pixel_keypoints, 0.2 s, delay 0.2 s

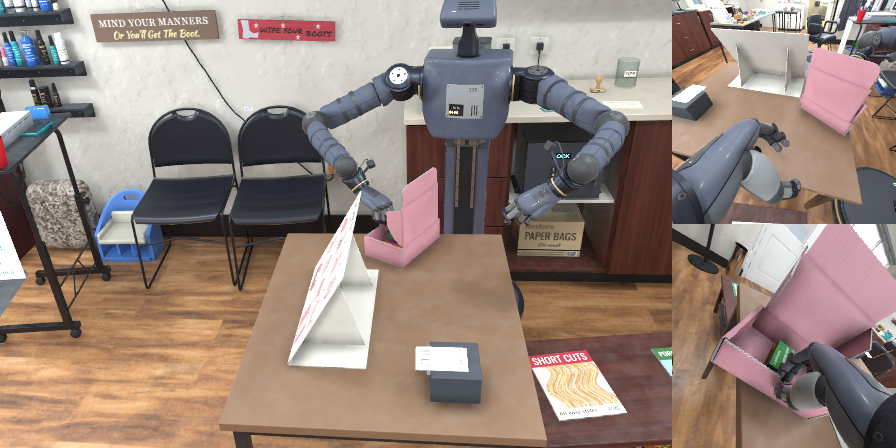R 153 5 1936, 17 90 41, 75 15 -64, 8, tips 15 41 124, 24 62 125, 6 67 125, -10 40 66, -21 39 59. L 503 -27 1686, -10 46 88, 90 -33 28, 50, tips 15 -14 124, 24 -79 125, 6 -80 126, -10 -40 66, -21 -39 60. Base. Camera 1828, -6 -87 -49

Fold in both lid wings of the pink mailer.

R542449500545500499549502502t503525487i497486495m500487494r500500495l501500497 L696452500688479499670489501t500500500i500500500r500500500l500500500 B500500500
